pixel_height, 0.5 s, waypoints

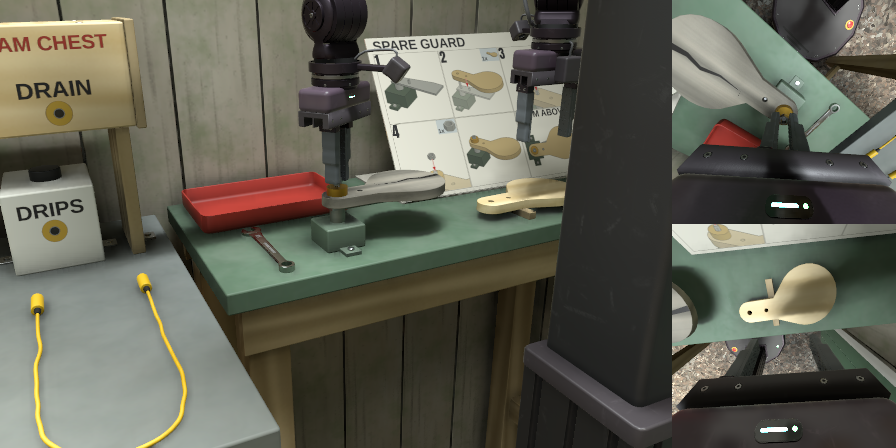R 316 193 911, 0 100 0, 91 0 40, 70. L -3 225 804, 0 100 0, -52 0 -85, 12. Base. Camera 330, -1 35 94, 100 2 0

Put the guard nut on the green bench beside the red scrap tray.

R544130137 L335172105500378500488 B500500500
